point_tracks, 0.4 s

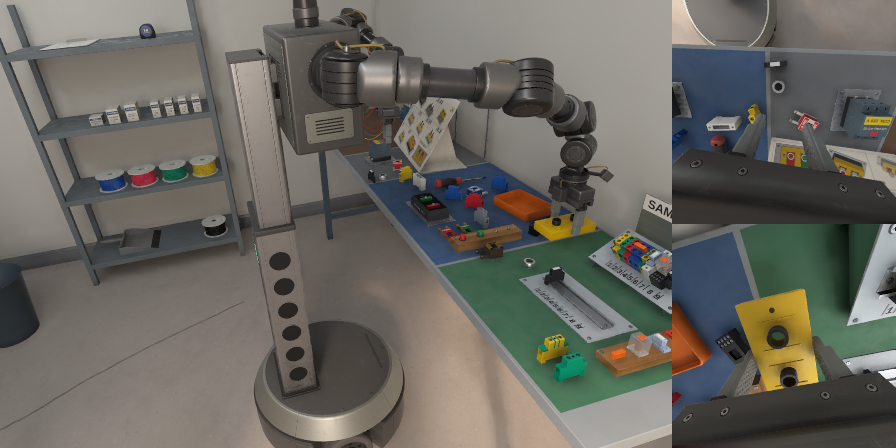R 618 -2 1213, 8 87 48, 26 45 -86, 71. L 192 -324 1684, 8 87 48, -6 -47 88, 50. Base. Camera 698, -8 -87 -48
0: (571.7, 181.5, 1.155)
1: (552.5, 215.0, 1.252)
2: (576.1, 230.1, 1.174)
10: (385.5, 104.6, 1.627)
11: (384.8, 133.9, 1.715)
12: (387.9, 139.6, 1.654)
base: (0.000, 0.000, 0.000)

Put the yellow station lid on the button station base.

0: (543.4, 162.4, 1.179)
1: (524.4, 198.3, 1.268)
2: (550.1, 208.4, 1.206)
10: (385.4, 104.6, 1.627)
11: (384.7, 133.8, 1.715)
12: (387.7, 139.5, 1.654)
